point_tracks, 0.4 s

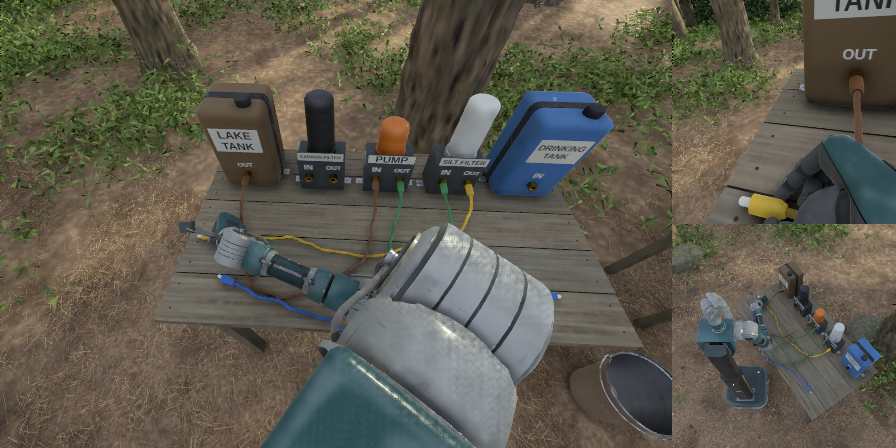R -346 33 756, -65 38 66, 8 -83 55, 7, tips 15 31 125, 16 62 126, 7 44 74, -10 40 66, -21 39 60. Base. Head -53 56. Camera 1460, 0 -56 -83
0: (228.7, 218.2, 0.677)
1: (210.4, 238.8, 0.748)
2: (213.5, 230.7, 0.763)
3: (0.015, 0.031, 0.125)
4: (0.016, 0.062, 0.126)
5: (0.007, 0.044, 0.074)
6: (-0.010, 0.040, 0.066)
7: (-0.021, 0.039, 0.060)
base: (0.000, 0.000, 0.000)
head: (-0.924, 0.976)

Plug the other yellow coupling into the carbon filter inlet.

0: (228.6, 218.2, 0.677)
1: (210.7, 237.8, 0.751)
2: (213.0, 231.7, 0.762)
3: (0.019, 0.064, 0.112)
4: (0.021, 0.031, 0.111)
5: (0.007, 0.044, 0.070)
6: (-0.010, 0.040, 0.062)
7: (-0.020, 0.039, 0.056)
